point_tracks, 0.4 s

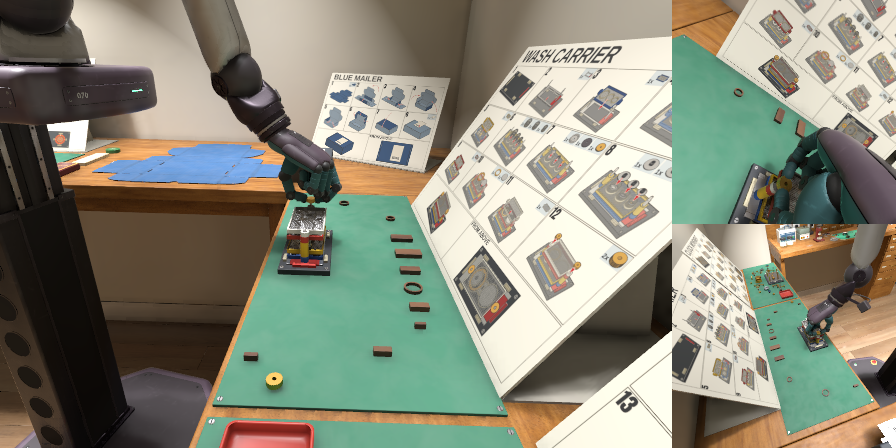R -44 -33 671, -3 92 39, 99 7 -10, 4, tips 18 33 106, 18 60 107, 7 45 64, -10 42 57, -22 41 52. Base. Camera 1186, 3 -92 -39
0: (310.1, 135.3, 0.624)
1: (303.3, 203.8, 0.672)
2: (316.9, 204.8, 0.669)
3: (0.018, 0.033, 0.106)
4: (0.018, 0.060, 0.107)
5: (0.007, 0.045, 0.064)
6: (-0.010, 0.042, 0.057)
7: (-0.022, 0.041, 0.052)
base: (0.000, 0.000, 0.000)

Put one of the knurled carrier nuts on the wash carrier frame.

0: (309.9, 138.1, 0.626)
1: (303.5, 206.3, 0.674)
2: (316.3, 207.1, 0.672)
4: (0.018, 0.059, 0.107)
5: (0.007, 0.044, 0.064)
6: (-0.011, 0.043, 0.057)
7: (-0.021, 0.041, 0.052)
